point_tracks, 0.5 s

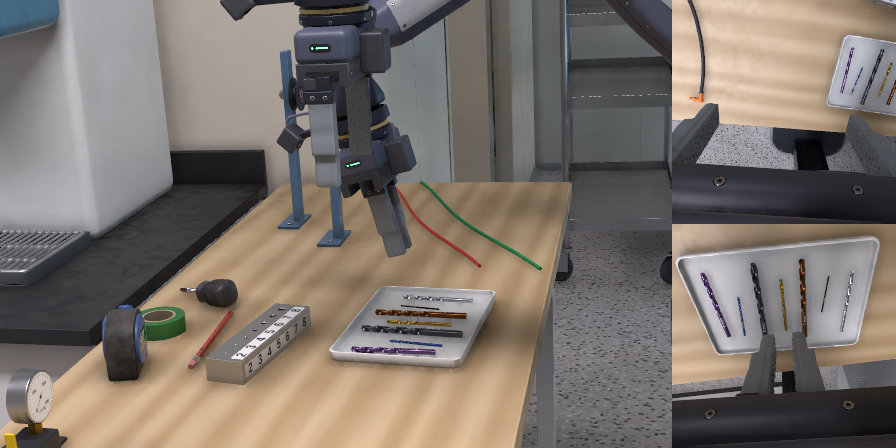R 69 20 1253, 31 93 19, 31 -29 90, 14. L 8 -61 1016, 7 96 28, 25 -29 92, 110. Camera 1327, -7 -96 -28
0: (364.0, 139.5, 1.230)
1: (392.3, 245.7, 1.237)
2: (400.3, 236.6, 1.268)
10: (334.6, 22.5, 0.982)
11: (360.5, 140.0, 1.076)
12: (325.7, 173.5, 0.956)

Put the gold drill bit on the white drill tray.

0: (370.2, 127.9, 1.224)
1: (390.1, 239.3, 1.222)
2: (404.3, 223.6, 1.276)
10: (334.3, 23.0, 0.982)
11: (360.1, 140.5, 1.076)
12: (325.3, 174.0, 0.956)
